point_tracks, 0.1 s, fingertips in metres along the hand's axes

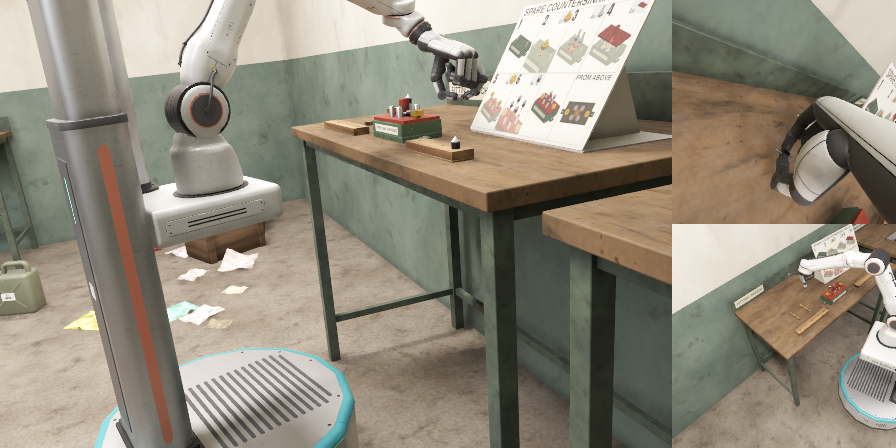R 330 -323 1494, 15 96 22, 89 -4 -46, 2, tips 25 49 154, 26 82 156, 9 63 92, -15 60 81, -31 59 74. Base. Camera 1058, -11 -95 -28
0: (455.3, 53.5, 1.467)
1: (456.2, 101.0, 1.499)
2: (464.3, 99.8, 1.489)
3 thumb: (0.025, 0.049, 0.154)
4 index: (0.026, 0.082, 0.156)
5 middle: (0.009, 0.063, 0.092)
6 ring: (-0.015, 0.060, 0.081)
7 little: (-0.031, 0.059, 0.074)
base: (0.000, 0.000, 0.000)

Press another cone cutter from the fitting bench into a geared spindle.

0: (449.8, 36.0, 1.459)
1: (452.3, 83.9, 1.478)
2: (460.0, 82.3, 1.470)
3 thumb: (0.025, 0.053, 0.153)
4 index: (0.027, 0.080, 0.155)
5 middle: (0.009, 0.063, 0.091)
7 little: (-0.030, 0.059, 0.074)
